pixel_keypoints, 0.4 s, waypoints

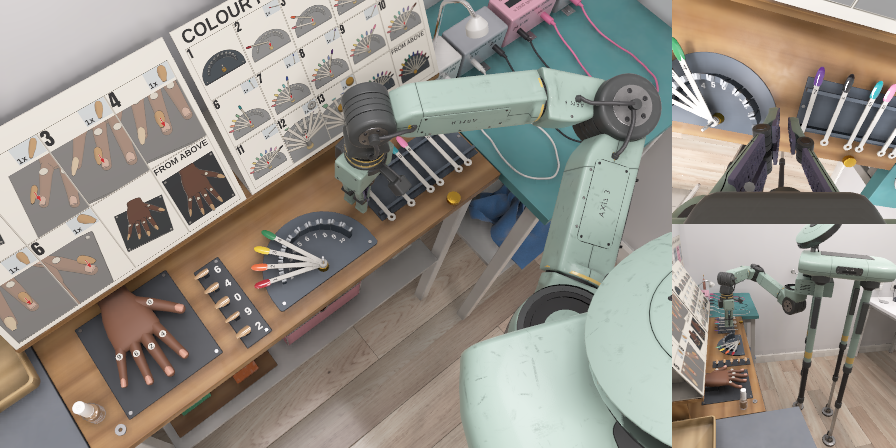R 42 -49 1086, -1 41 91, 65 -69 32, 10. Base. Camera 1048, 1 -41 -91

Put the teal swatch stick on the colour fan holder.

R585351545569413542581399540 B500500500
